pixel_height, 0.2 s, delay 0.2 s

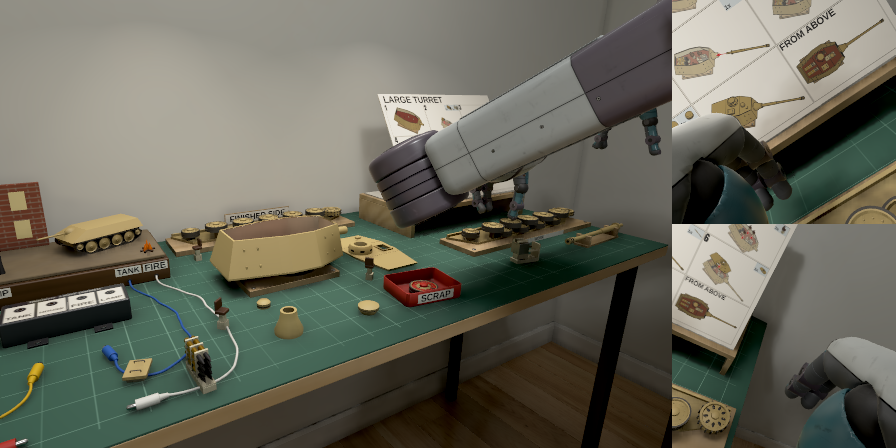R 719 110 1096, 0 100 0, -36 0 93, 119, tips 21 -14 152, 30 130 154, 6 130 155. L 400 260 1033, 0 100 1, 53 0 -85, 56, tips 21 -19 154, 30 -95 154, 5 -96 155. Camera 331, 0 28 96, 100 -1 0

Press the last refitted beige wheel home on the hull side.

R625144221 L497216050500500500499t500498499i500501500m500500500
